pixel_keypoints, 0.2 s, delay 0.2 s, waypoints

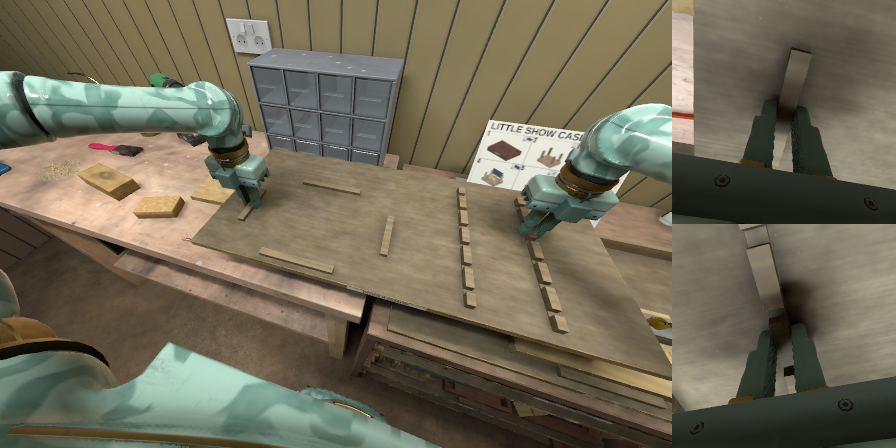R 412 14 474, 1 65 76, 96 21 -20, 15. L -200 -53 532, 1 64 77, 96 22 -20, 15. Base. Head 17 50. Camera 523, 0 -64 -77

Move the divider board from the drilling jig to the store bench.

R740440486689506486699508492 L396398491419466495411463489 B499609502 E503499
